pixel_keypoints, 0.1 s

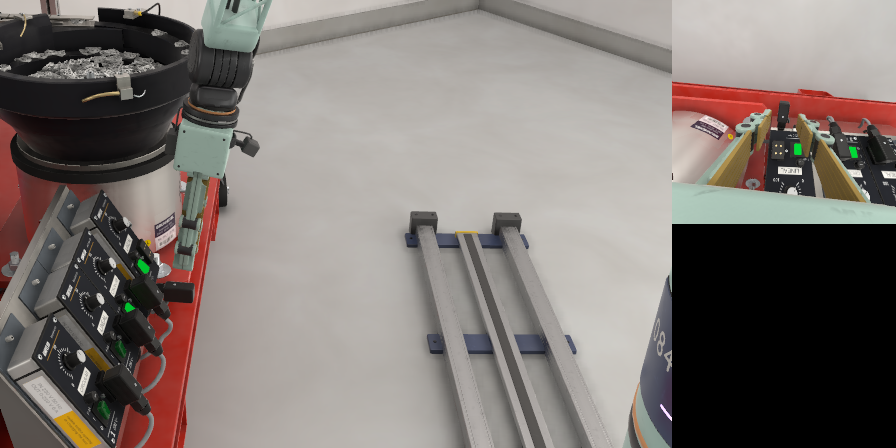R -255 41 1498, -22 88 43, 1 44 -90, 52. Base. Camera 1179, 4 -87 -49

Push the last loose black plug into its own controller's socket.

R361454505353532505347561505 B500500500
